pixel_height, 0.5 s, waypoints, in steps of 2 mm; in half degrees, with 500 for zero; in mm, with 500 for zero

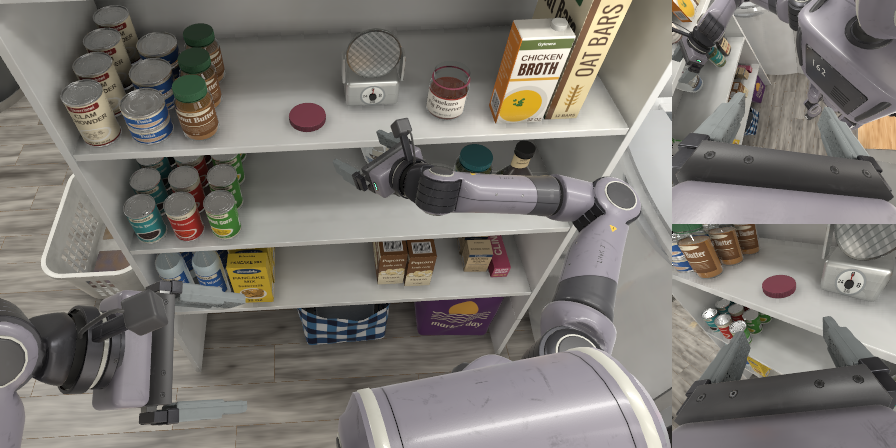R 41 688 680, -53 36 77, 79 -12 60, 94. L -114 491 207, 69 67 26, 7 30 -95, 94. Camera 1895, -1 80 60, 100 1 0

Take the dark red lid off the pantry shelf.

R309111614459543497500 L228351702500500500500
